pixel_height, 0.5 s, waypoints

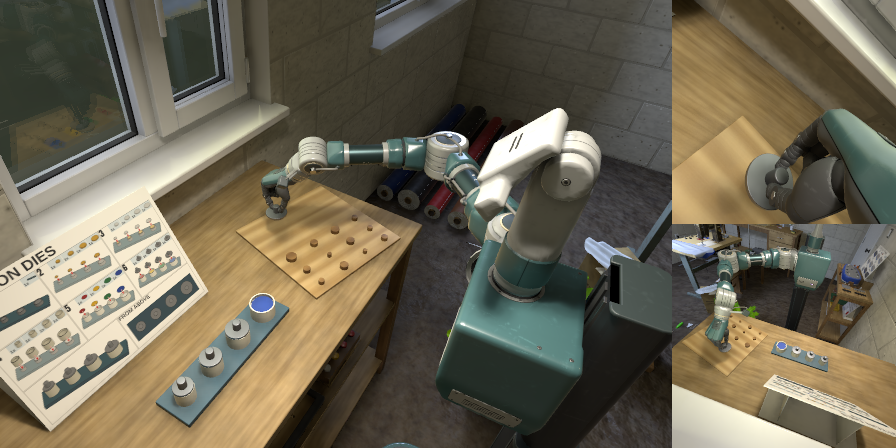R -119 786 983, 0 100 1, -87 0 50, 6, tips 15 31 124, 16 59 125, 6 45 63, -10 43 56, -22 42 51. Base. Camera 889, 4 65 76, 100 -6 0

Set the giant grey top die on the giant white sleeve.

R264256113499481500494t502514496i502487495m500500500r500500500l501499500 B500500500
